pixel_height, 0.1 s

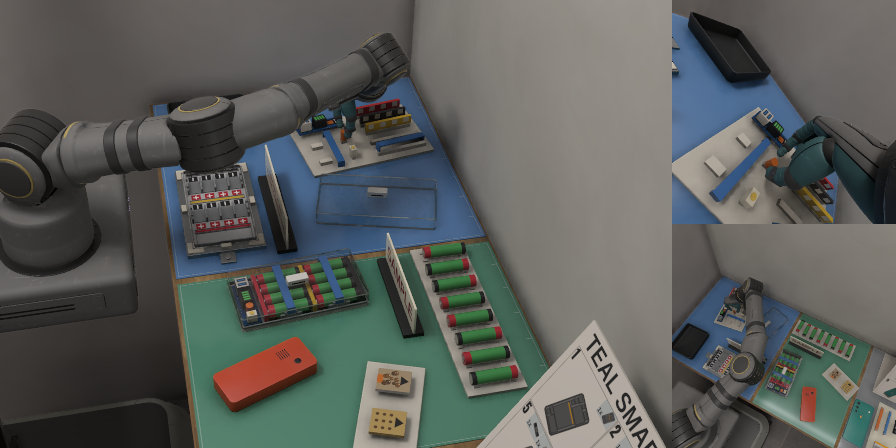R 21 1005 1398, 0 100 0, -41 0 91, 10, tips 13 23 104, 13 55 105, 5 37 62. Base. Camera 1043, 1 66 75, 100 -1 0

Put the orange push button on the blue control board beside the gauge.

R343129032500500500493t499505500i500496500m500499500 B500500500
